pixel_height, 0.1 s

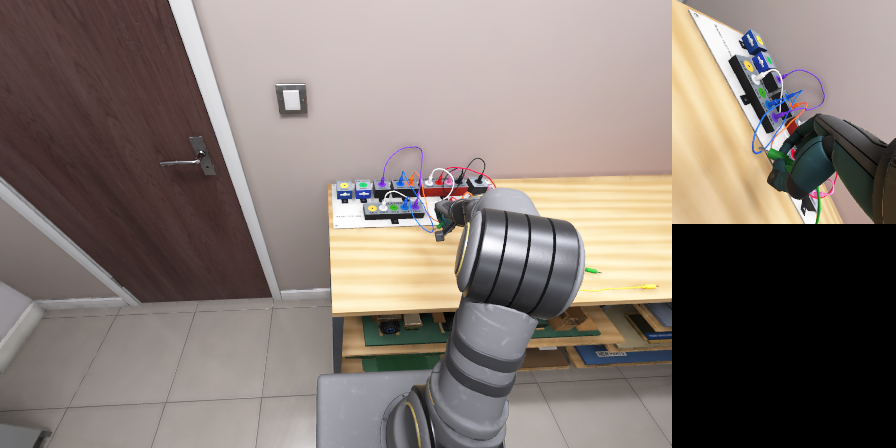R 295 548 511, 22 96 15, -21 -10 97, 2, tips 14 26 91, 16 46 92, 5 37 55. Base. Camera 645, 0 73 68, 100 0 0

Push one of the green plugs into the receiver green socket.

R425205121510496464498t501507497i501493495m500501498 B500500500
